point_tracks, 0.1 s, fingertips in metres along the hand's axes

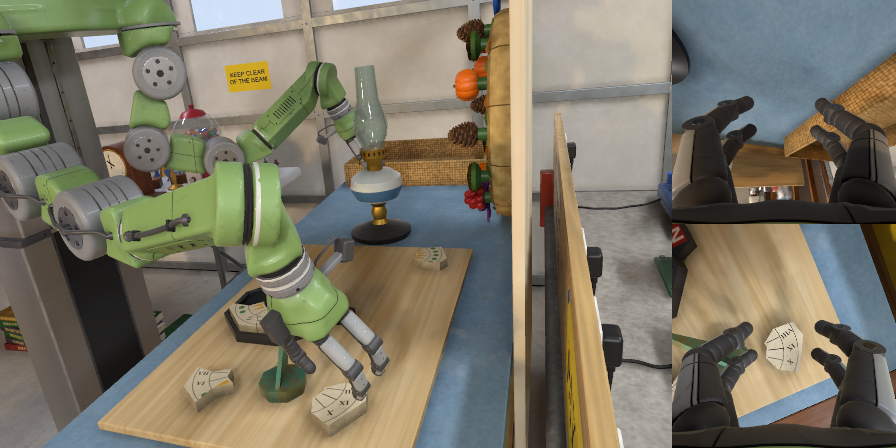R 6 171 635, 37 76 54, 71 15 -69, 68, tips 18 -42 147, 18 42 147, -18 42 146, -18 -42 146. L 92 -166 1387, 51 75 42, -17 -39 90, 68, tips 18 42 147, 18 -42 146, -18 -42 146, -18 42 146. Base. Camera 446, -12 -93 -34
0: (300.0, 297.0, 0.570)
1: (315.0, 352.5, 0.665)
2: (367.2, 377.2, 0.604)
3 thumb: (0.018, -0.042, 0.147)
4 index: (0.018, 0.042, 0.147)
5 middle: (-0.018, 0.042, 0.146)
6 ring: (-0.018, -0.042, 0.146)
10: (346.9, 122.6, 1.337)
11: (365.9, 155.6, 1.427)
12: (373.7, 164.9, 1.347)
13 thumb: (0.018, 0.042, 0.147)
14 index: (0.018, -0.042, 0.146)
15 middle: (-0.018, -0.042, 0.146)
16 ring: (-0.018, 0.042, 0.146)
base: (0.000, 0.000, 0.000)

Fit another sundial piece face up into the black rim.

0: (302.8, 310.2, 0.575)
1: (317.1, 363.1, 0.671)
2: (368.5, 389.3, 0.610)
4 index: (0.018, 0.043, 0.147)
5 middle: (-0.018, 0.041, 0.146)
6 ring: (-0.018, -0.041, 0.146)
14 index: (0.018, -0.042, 0.147)
15 middle: (-0.018, -0.042, 0.147)
16 ring: (-0.018, 0.042, 0.147)
